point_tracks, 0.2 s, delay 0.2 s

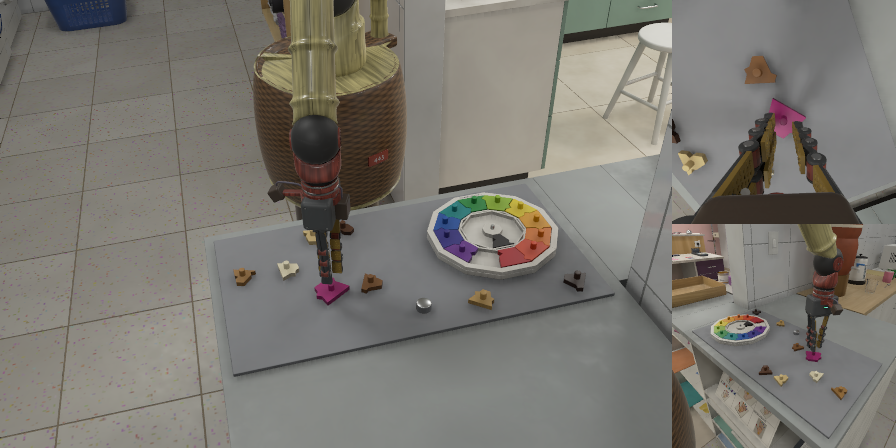R -14 83 1302, 7 80 60, -19 60 -77, 22. Base. Camera 922, -6 -79 -60
0: (322.2, 216.0, 1.230)
1: (329.6, 260.6, 1.318)
2: (325.1, 275.3, 1.286)
base: (0.000, 0.000, 0.000)

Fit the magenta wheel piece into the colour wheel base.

0: (323.1, 217.9, 1.232)
1: (329.8, 262.3, 1.320)
2: (325.3, 277.0, 1.288)
